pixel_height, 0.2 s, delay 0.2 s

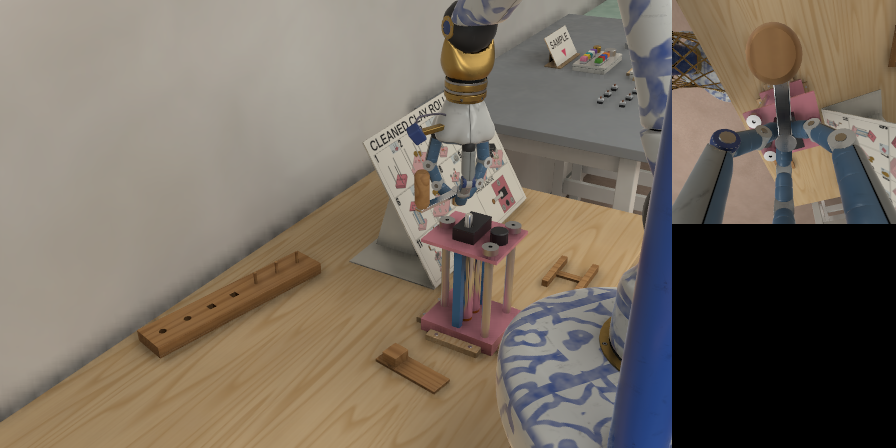R 161 514 1011, -3 100 -2, -8 2 100, 15, tips 0 -13 146, 14 7 146, -15 8 145. Base. Camera 785, -2 48 87, 100 5 0

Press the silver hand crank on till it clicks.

R464189257500464502486t500521487i473486481m526485481
